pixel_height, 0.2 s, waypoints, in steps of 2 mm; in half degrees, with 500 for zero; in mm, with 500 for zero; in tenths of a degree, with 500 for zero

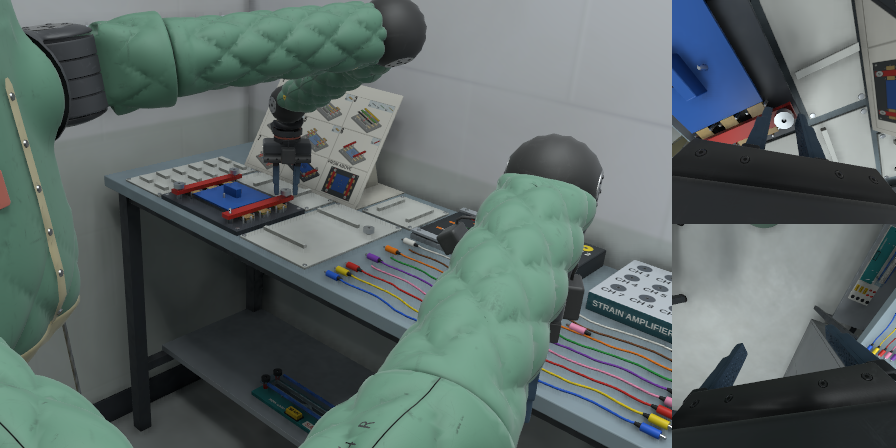R 209 428 637, 0 100 0, 19 0 98, 110. L -87 627 1666, 0 100 0, 99 0 14, 33. Base. Camera 1500, 2 39 92, 100 -5 0

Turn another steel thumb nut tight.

R517372536 L285188437500500500500 B500500500
